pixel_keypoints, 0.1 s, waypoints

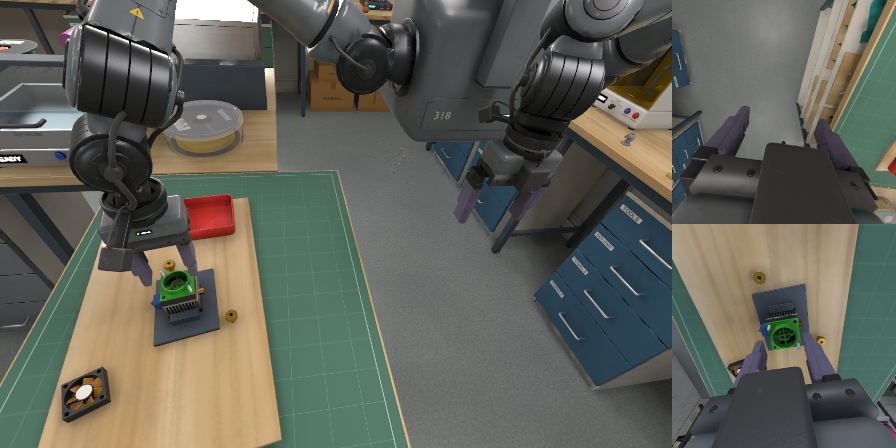R -256 70 485, -7 71 70, 94 -19 29, 53. L 261 -21 534, -7 71 70, -99 5 -15, 94. Base. Camera 520, 7 -71 -70

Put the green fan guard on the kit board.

R314501545313589538363572537 L686387500 B500500500
